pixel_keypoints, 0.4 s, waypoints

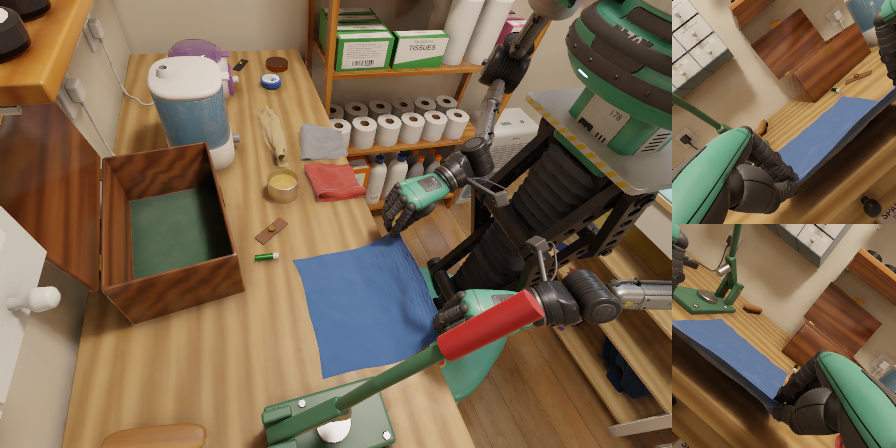R 125 14 709, -46 71 53, -76 0 -65, 0, tips 14 42 125, 20 52 126, 3 49 126, -13 47 122, -28 49 109. L 185 172 591, -51 54 67, 85 26 45, 0, tips 16 -41 125, 23 -49 125, 5 -50 126, -13 -47 122, -28 -49 110. Base. Camera 614, 10 -62 -78

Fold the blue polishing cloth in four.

R583390426560465454553466458t505530485i500482492m502492496r500500500l500501500 L655547410612603438602602442t503471486i496515493m500510495r500499500l500500500 B500500500
